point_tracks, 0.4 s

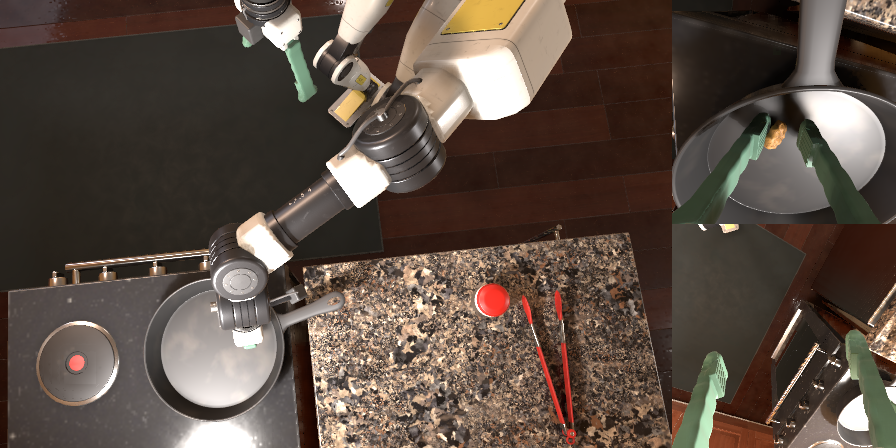R -93 -260 932, 2 28 96, 68 70 -22, 124. L -169 192 1083, -13 30 94, 20 94 -27, 30. Camera 2043, -1 -19 -98
0: (268.2, 17.5, 0.817)
1: (249.6, 35.4, 0.948)
2: (307.5, 92.1, 0.917)
10: (244.5, 314.7, 0.970)
11: (248.0, 337.2, 1.076)
12: (243.9, 311.3, 1.090)

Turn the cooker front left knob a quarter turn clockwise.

0: (264.2, 32.8, 0.853)
1: (256.7, 56.3, 0.990)
2: (293.6, 115.6, 0.933)
10: (242.7, 313.2, 0.931)
11: (246.8, 338.9, 1.037)
12: (241.9, 307.7, 1.052)
